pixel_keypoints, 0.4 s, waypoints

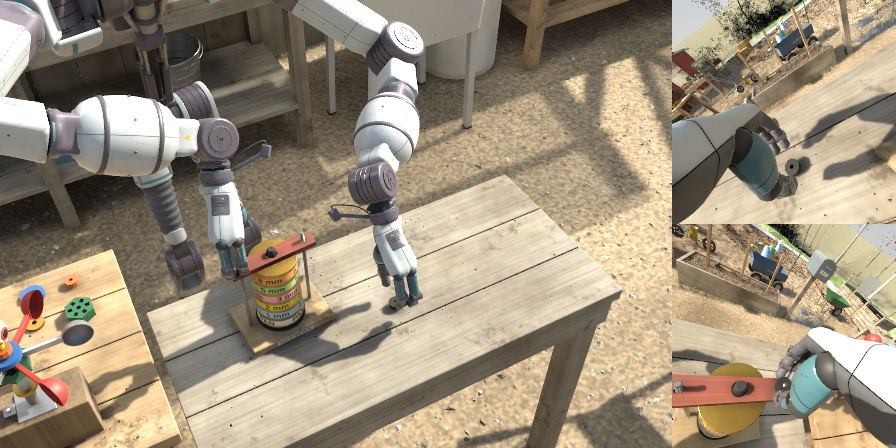R -197 74 1454, 6 69 72, 4 72 -70, 21, tips 21 38 153, 34 78 154, 9 80 154. L 132 148 1613, 6 71 71, -50 -59 63, 49, tips 21 -23 153, 33 -93 155, 9 -93 154. Base. Camera 2088, -5 -70 -71

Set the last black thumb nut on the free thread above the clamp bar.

R394492500408549494398559505t503522493i498489497m499485494 L557558516551600512563622519t501491499i500504500m500504499 B501500501
